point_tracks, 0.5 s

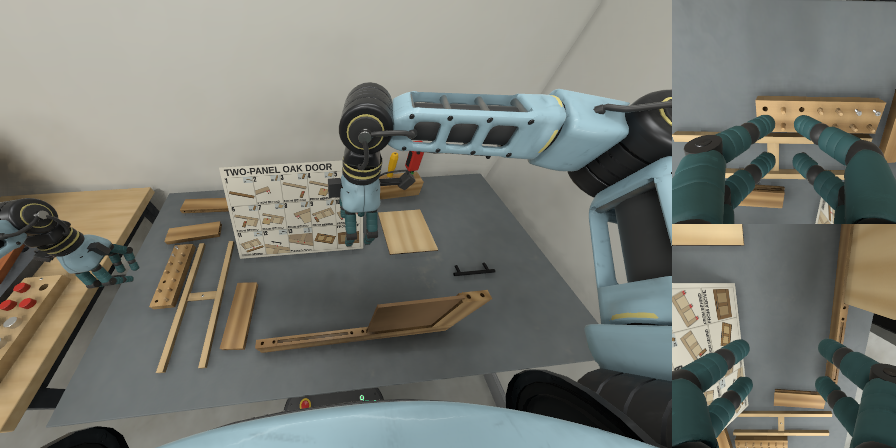R 40 3 460, 0 62 78, 11 78 -62, 56, tips 19 -36 131, 19 36 131, -19 36 131, -19 -36 131. L -543 126 572, 10 61 78, -11 -77 62, 15, tips 19 16 131, 19 -15 131, -19 -15 131, -19 16 131. Base. Camera 667, 0 -63 -78
0: (359.3, 179.2, 0.366)
1: (351.6, 210.9, 0.483)
2: (357.6, 239.8, 0.436)
3: (0.019, -0.036, 0.131)
4: (0.019, 0.036, 0.131)
5: (-0.019, 0.036, 0.131)
6: (-0.019, -0.036, 0.131)
10: (75.0, 247.6, 0.478)
11: (125.7, 266.4, 0.583)
12: (119.1, 278.7, 0.562)
13: (0.019, 0.016, 0.131)
14: (0.019, -0.015, 0.131)
15: (-0.019, -0.015, 0.131)
16: (-0.019, 0.016, 0.131)
base: (0.000, 0.000, 0.000)

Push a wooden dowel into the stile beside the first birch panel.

0: (358.7, 179.0, 0.367)
1: (351.2, 210.7, 0.484)
2: (357.1, 239.5, 0.437)
10: (107.9, 264.7, 0.547)
11: (148.0, 278.9, 0.652)
12: (142.9, 290.2, 0.630)
